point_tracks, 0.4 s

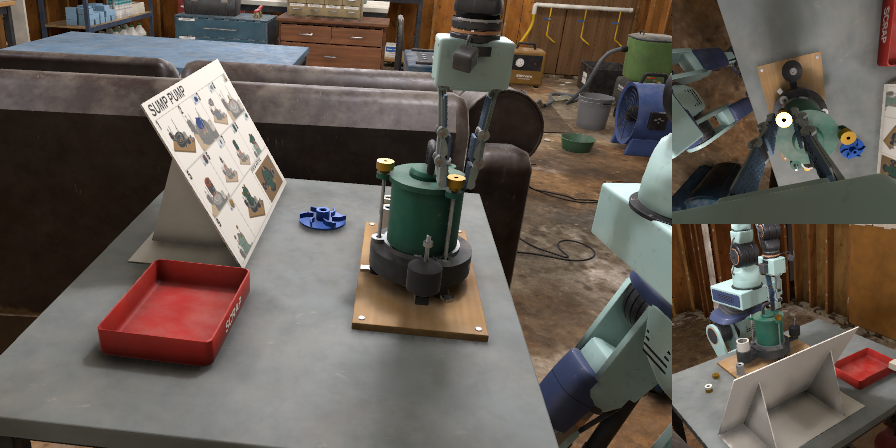R 170 -74 890, -5 92 40, -100 -7 2, 26. Base. Camera 481, 5 -91 -40
0: (467.4, 84.5, 0.842)
1: (472.2, 171.3, 0.889)
2: (439.6, 169.3, 0.890)
base: (0.000, 0.000, 0.000)

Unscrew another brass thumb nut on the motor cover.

0: (467.3, 83.9, 0.841)
1: (466.5, 165.7, 0.908)
2: (443.7, 173.5, 0.871)
